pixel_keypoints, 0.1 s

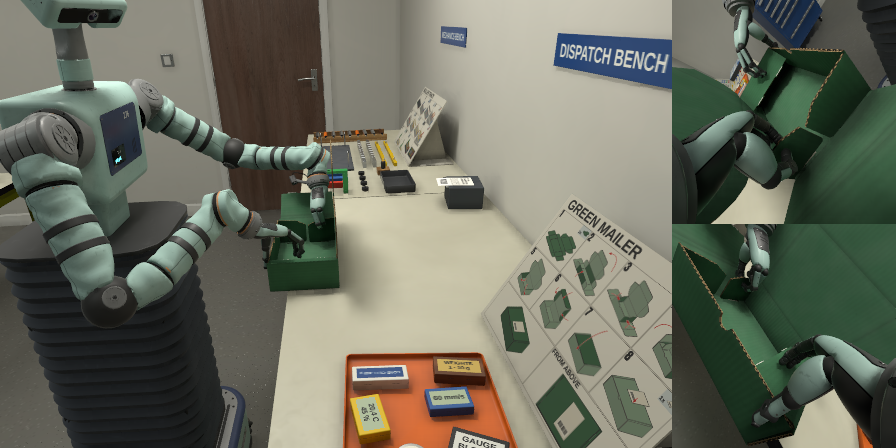R -125 81 1099, 21 86 46, 91 -35 23, 65, tips 12 -6 105, 18 69 105, 4 75 105. L -41 10 1299, 19 90 40, 1 -41 91, 0, tips 16 -34 89, 16 -46 90, 5 -38 52. Base. Camera 585, -5 -91 -41

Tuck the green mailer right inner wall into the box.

R437488496430564492465544501t500497499i500512499m500507500 L476451504485507504485511504t503481487i504519487m500500500 B500500500
